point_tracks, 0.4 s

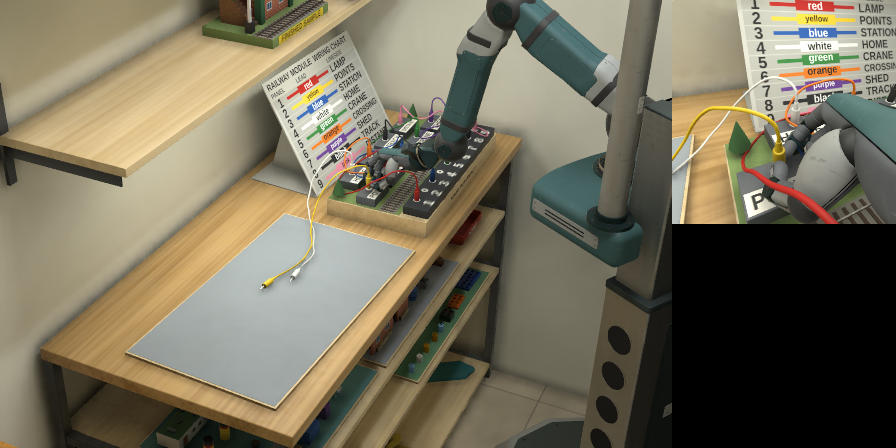R 74 -88 2468, -62 75 24, -37 -55 75, 1, tips 19 35 106, 18 56 108, 7 45 62. Base. Camera 2102, 0 -85 -52
0: (399.5, 145.7, 2.440)
1: (368.7, 187.5, 2.461)
2: (365.2, 182.8, 2.476)
3: (0.019, 0.035, 0.106)
4: (0.018, 0.056, 0.108)
5: (0.007, 0.045, 0.062)
base: (0.000, 0.000, 0.000)

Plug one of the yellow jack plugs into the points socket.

0: (400.1, 149.0, 2.444)
1: (369.6, 190.7, 2.466)
2: (366.2, 186.3, 2.481)
3: (0.020, 0.054, 0.095)
4: (0.023, 0.037, 0.095)
5: (0.007, 0.045, 0.063)
